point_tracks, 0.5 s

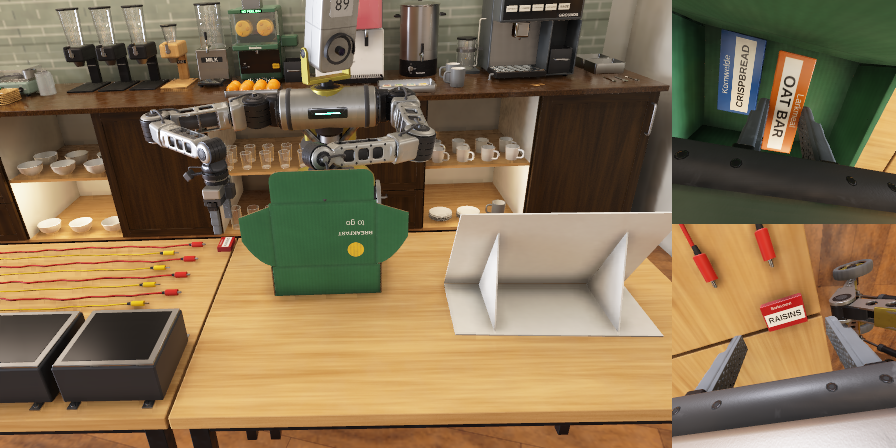R -317 -6 1403, 4 89 46, 10 -46 88, 88. L -32 40 1224, 5 94 33, -100 4 3, 33. Base. Camera 702, -4 -89 -46
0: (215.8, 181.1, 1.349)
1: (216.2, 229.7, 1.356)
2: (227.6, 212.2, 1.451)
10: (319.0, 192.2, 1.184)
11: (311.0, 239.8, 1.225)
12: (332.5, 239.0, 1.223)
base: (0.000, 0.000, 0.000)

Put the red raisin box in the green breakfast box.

0: (218.7, 202.3, 1.378)
1: (220.5, 249.8, 1.385)
2: (228.8, 231.4, 1.481)
10: (321.2, 222.9, 1.212)
11: (315.2, 268.4, 1.253)
12: (332.4, 267.8, 1.251)
